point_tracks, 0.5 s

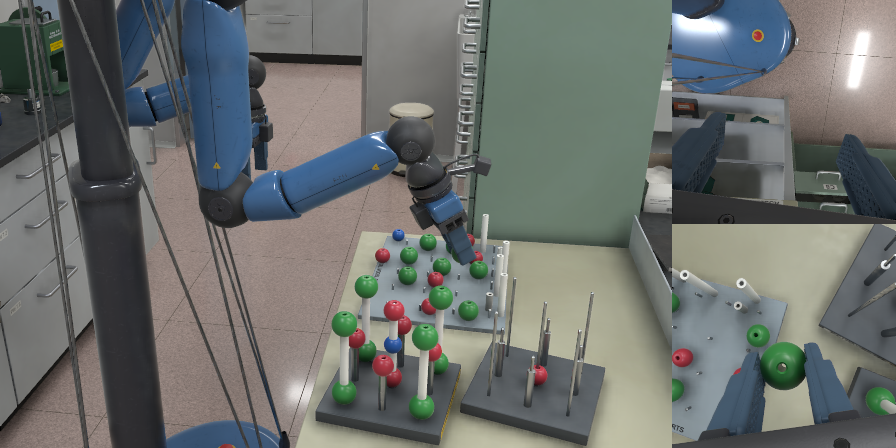R 211 43 1335, 43 77 47, 24 40 -88, 35. L -186 -116 1772, 0 91 40, 27 -39 88, 94. Base. Camera 761, 0 -91 -41
0: (433.9, 192.3, 1.279)
1: (453.9, 241.8, 1.360)
2: (466.4, 255.9, 1.311)
10: (249.6, 119.3, 1.723)
11: (260.9, 162.9, 1.822)
12: (242.6, 179.9, 1.721)
base: (0.000, 0.000, 0.000)

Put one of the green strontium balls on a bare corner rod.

0: (480.8, 195.9, 1.212)
1: (504.4, 251.1, 1.282)
2: (512.6, 265.3, 1.236)
10: (249.6, 119.3, 1.723)
11: (260.9, 163.0, 1.822)
12: (242.7, 179.9, 1.721)
